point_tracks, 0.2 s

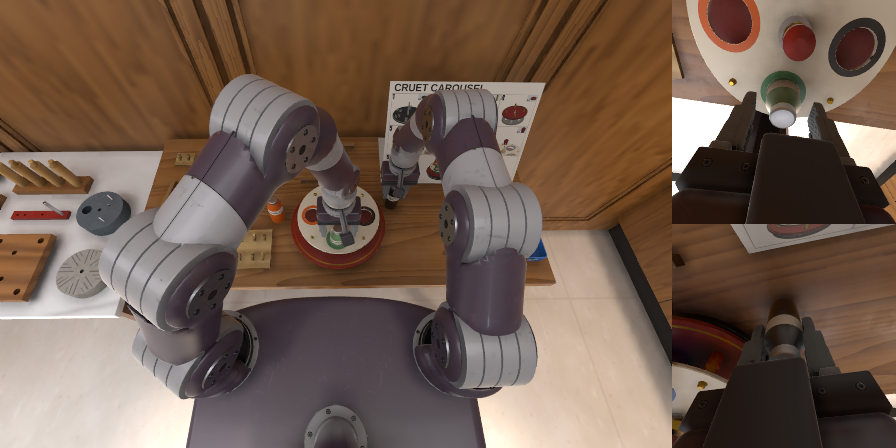R 171 -91 921, 1 46 89, 100 0 0, 41. L 6 16 780, 0 47 88, 100 0 0, 62. Base. Head 0 62. Camera 836, 0 -47 -88
0: (400.2, 166.8, 0.814)
1: (382.5, 192.1, 0.921)
2: (403.3, 192.0, 0.921)
10: (337.9, 204.5, 0.674)
11: (354.0, 229.4, 0.780)
12: (321.1, 229.5, 0.780)
base: (0.000, 0.000, 0.000)
head: (-0.001, 1.083)

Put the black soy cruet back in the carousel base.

0: (402.3, 159.2, 0.787)
1: (384.8, 186.1, 0.894)
2: (404.2, 186.0, 0.893)
10: (337.5, 190.4, 0.629)
11: (354.6, 219.0, 0.735)
12: (319.6, 219.1, 0.734)
